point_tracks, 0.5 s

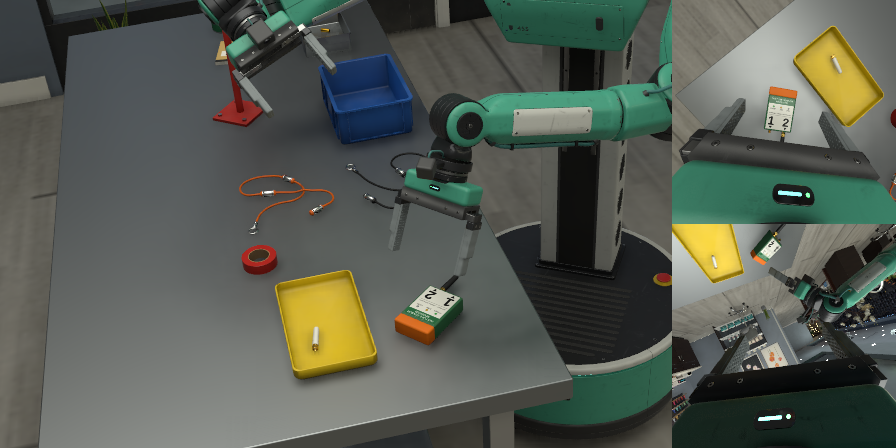R -59 -213 1604, 58 74 -34, 81 -58 13, 110. L 138 47 1554, -20 95 23, -78 -30 55, 110. Camera 1077, -11 -81 -58
0: (254.7, 34.4, 1.645)
1: (263.5, 109.7, 1.596)
2: (331.0, 63.2, 1.613)
10: (444.3, 177.3, 1.526)
11: (391.7, 240.5, 1.590)
12: (462.8, 267.7, 1.518)

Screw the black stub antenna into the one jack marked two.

0: (254.6, 34.4, 1.645)
1: (263.4, 109.7, 1.596)
2: (331.0, 63.3, 1.613)
10: (445.4, 166.0, 1.518)
11: (392.6, 229.9, 1.582)
12: (464.1, 256.7, 1.510)
